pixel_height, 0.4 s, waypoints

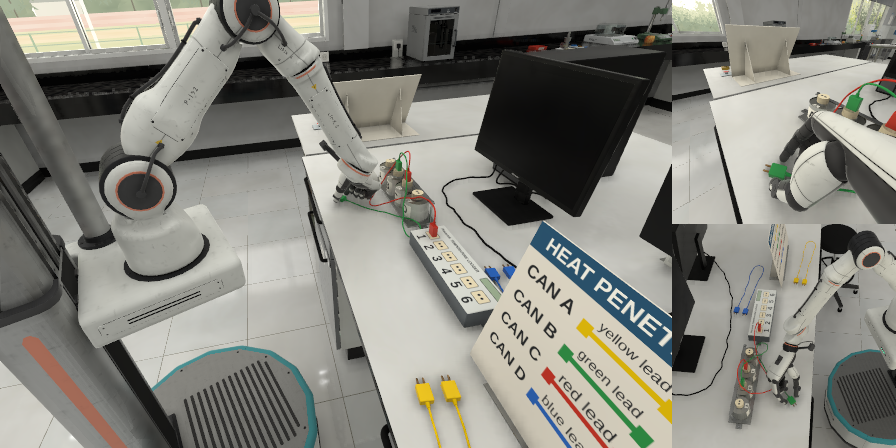R -2 567 1015, -43 83 34, 63 0 78, 17, tips 22 40 176, 22 94 177, 9 61 105, -14 57 93, -30 56 84. Camera 590, -2 56 83, 100 4 0

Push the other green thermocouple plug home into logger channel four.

R342197011500500500483t500511498i501489498m500500494r500501495l501501495
